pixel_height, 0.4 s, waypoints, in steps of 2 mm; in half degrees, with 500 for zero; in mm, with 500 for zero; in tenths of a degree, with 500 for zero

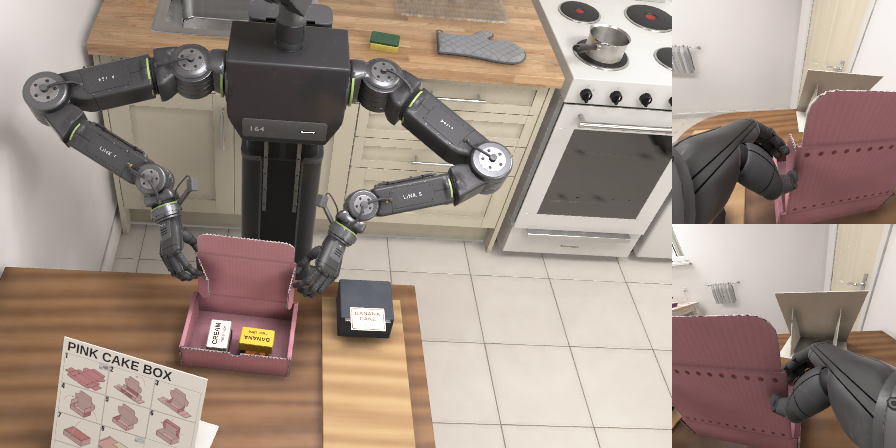R -169 1149 960, 69 71 -16, -22 0 -97, 23, tips 13 28 102, 17 63 105, 3 65 104, -10 68 102, -23 69 92. L 37 1151 945, -70 71 -6, -9 0 100, 25, tips 13 -27 102, 17 -63 105, 3 -67 104, -11 -73 102, -23 -75 92. Base. Camera 2148, 7 72 69, 99 -10 0

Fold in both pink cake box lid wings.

R210265499500500500482t500501500i501488499m500488499r500484500l500485500 L284274498500500500511t500511503i501495501m500504501r500507500l499506500 B500500500
